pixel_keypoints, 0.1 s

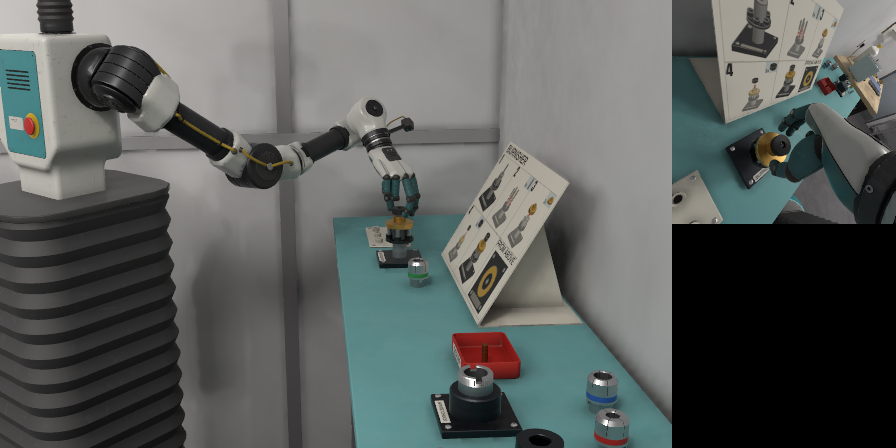R 142 -36 1818, 2 96 26, 53 22 -82, 48, tips 14 15 124, 24 78 125, 6 79 125, -10 40 66, -21 39 60. Base. Camera 578, -2 -96 -27

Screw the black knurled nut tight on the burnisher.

R562394499552468501572478498t501497500i499503500m500503500r500500500l500500499 B500500500
